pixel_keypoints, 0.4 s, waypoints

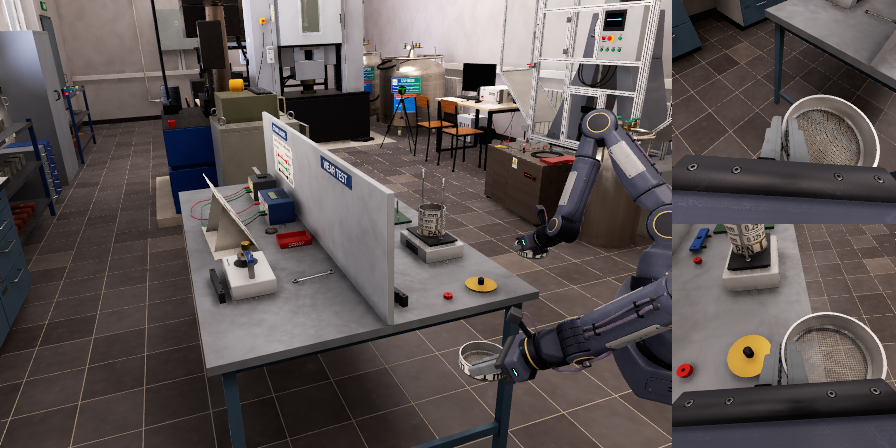R 608 79 1637, -24 28 93, 95 -15 29, 6. L 296 306 1040, -67 42 61, 52 -32 79, 6. Base. Camera 848, -4 -93 -36

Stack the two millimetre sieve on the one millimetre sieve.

R703520500679534501683533500 L691692500640709498637717503 B455385539
